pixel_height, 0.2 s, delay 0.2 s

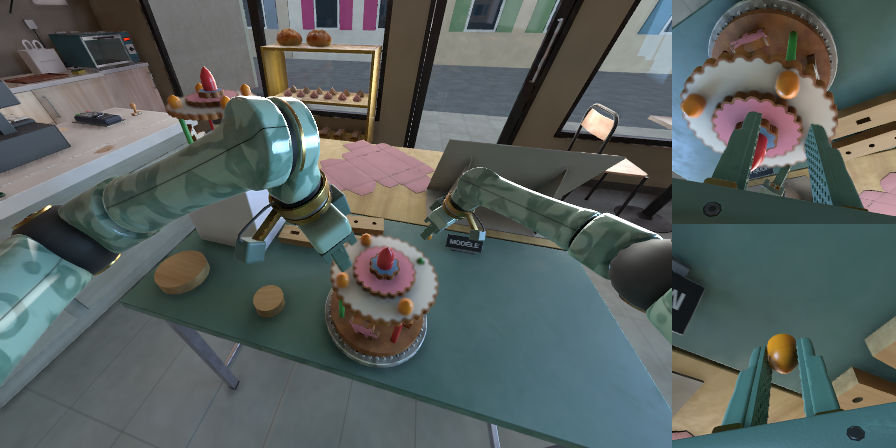R 268 477 505, -20 94 28, -81 0 -59, 21. L 0 287 255, 29 94 18, -54 0 84, 35. Base. Head 0 41. Camera 536, 0 66 75, 100 0 0

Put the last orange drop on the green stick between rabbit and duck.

R427233109500465501498 L335253249500500500500 B500500500
